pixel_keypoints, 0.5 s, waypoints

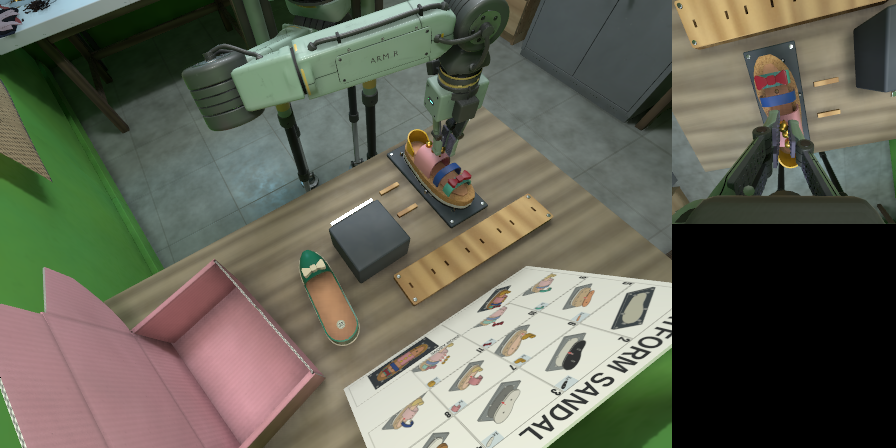R 212 -157 645, 12 50 86, -95 32 -6, 10. Base. Camera 1441, -11 -47 -88

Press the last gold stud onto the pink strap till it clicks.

R615311512609382509599387510 B499500500
